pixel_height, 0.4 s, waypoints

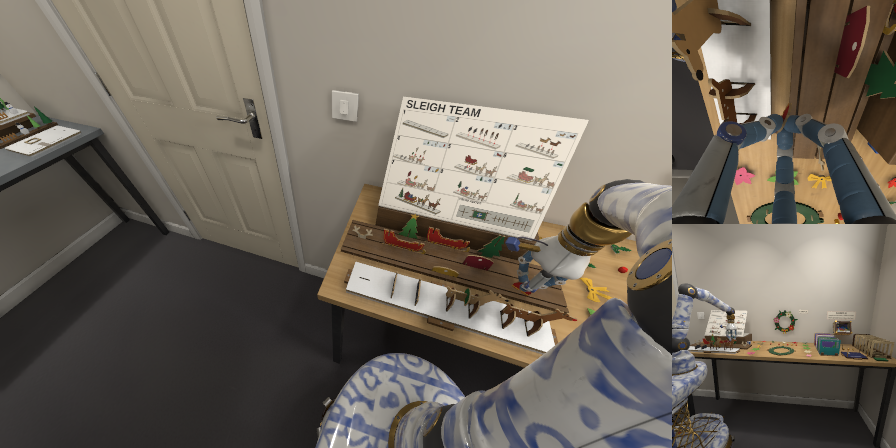R 441 511 280, -2 100 0, 73 1 69, 1, tips 0 -10 146, 6 5 146, -6 5 146. Base. Head 16 48. Camera 604, 0 74 67, 100 0 0

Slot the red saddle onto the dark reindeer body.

R534288112499554502499t500510495i492492494m508492495 B500500500
